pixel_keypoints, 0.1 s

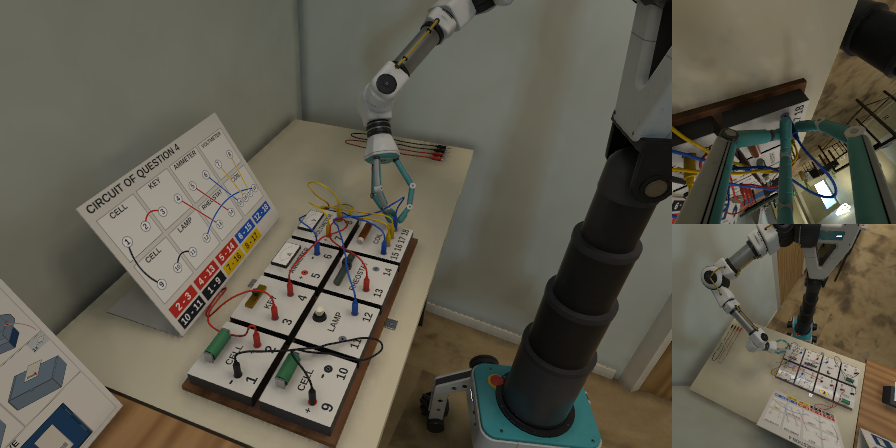R 126 -8 1083, 11 99 -13, 49 -17 -86, 19, tips 0 4 195, 16 14 198, 19 -9 178. Base. Camera 711, 0 -80 -60

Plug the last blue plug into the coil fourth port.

R546420502550495496556493508t500507497i485487494m499498500
